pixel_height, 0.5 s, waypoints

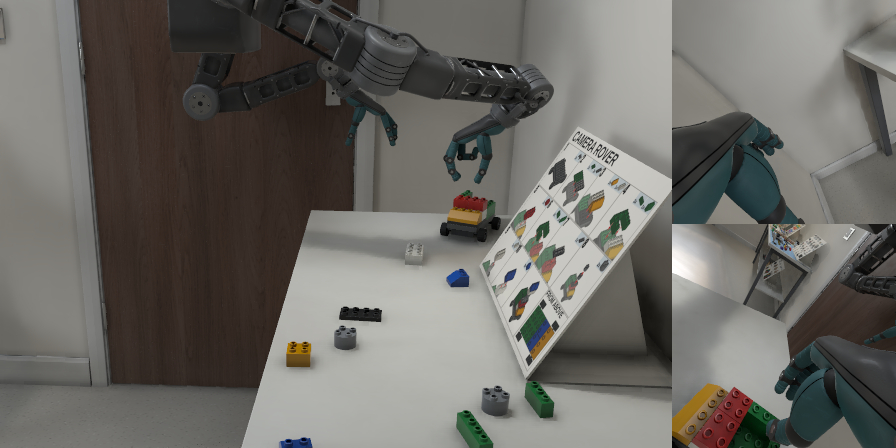R 285 333 1477, -3 100 2, -90 -4 43, 30, tips 15 24 124, 23 69 125, 6 70 125, -10 40 66. L 96 329 1856, 1 100 0, -100 1 -6, 96, tips 15 12 123, 21 -106 124, 4 -106 125, -13 -107 122. Base. Camera 449, 0 29 96, 100 -1 0

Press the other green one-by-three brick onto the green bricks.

R464174118500500500499t500500500i500500500m500500500r500500500 L370140121 B502499498
